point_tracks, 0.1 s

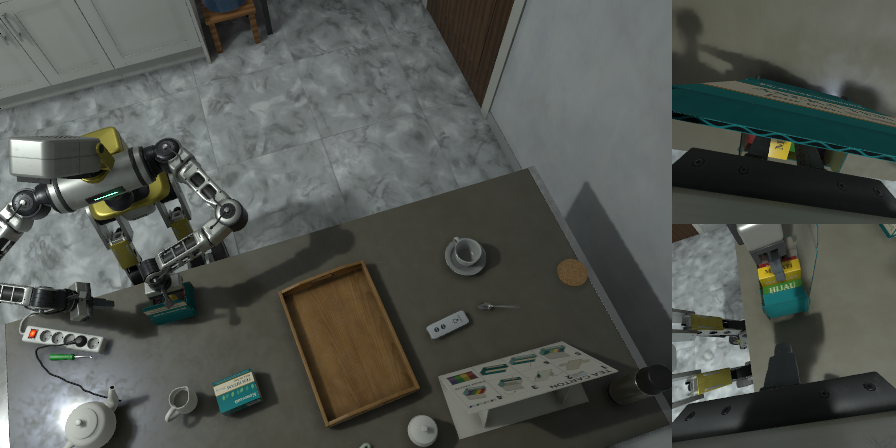R -724 257 1746, 59 20 78, 28 86 -43, 0. L -536 246 1812, 7 51 86, -96 26 -7, 28. Base. Camera 1784, -4 -44 -90
0: (72.2, 300.0, 1.652)
1: (108.1, 300.6, 1.751)
2: (108.7, 306.4, 1.742)
10: (160.8, 282.3, 1.709)
11: (166.0, 299.3, 1.810)
12: (180.4, 295.4, 1.814)
base: (0.000, 0.000, 0.000)

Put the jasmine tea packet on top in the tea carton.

0: (72.3, 299.9, 1.652)
1: (108.2, 300.4, 1.751)
2: (108.8, 306.3, 1.742)
10: (161.7, 283.2, 1.717)
11: (167.7, 299.9, 1.818)
12: (180.3, 296.5, 1.821)
